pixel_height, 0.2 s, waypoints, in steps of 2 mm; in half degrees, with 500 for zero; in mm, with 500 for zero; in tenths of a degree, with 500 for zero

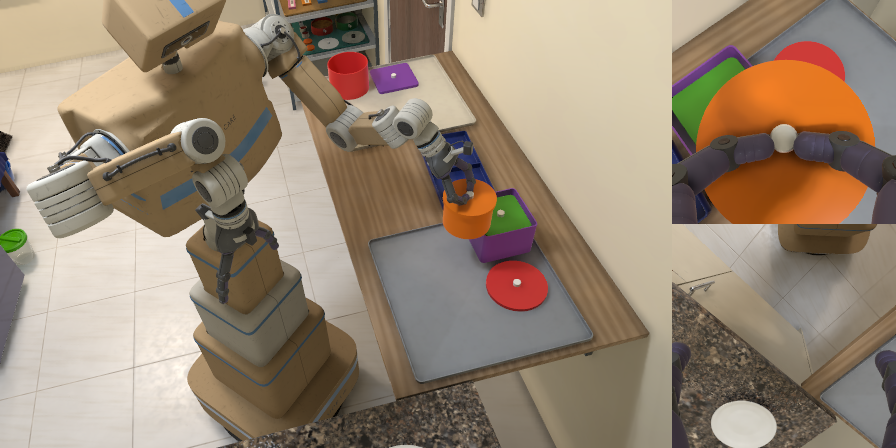R -242 854 666, 0 100 0, 58 0 81, 126, tips 0 -74 146, 0 74 147. L 225 970 936, 55 80 -26, -43 0 -90, 12, tips 0 14 130, 0 -14 131. Base. Camera 2095, -7 74 67, 100 9 0

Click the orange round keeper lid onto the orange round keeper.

R249268621 L469178562500489500488t500488493i500519489
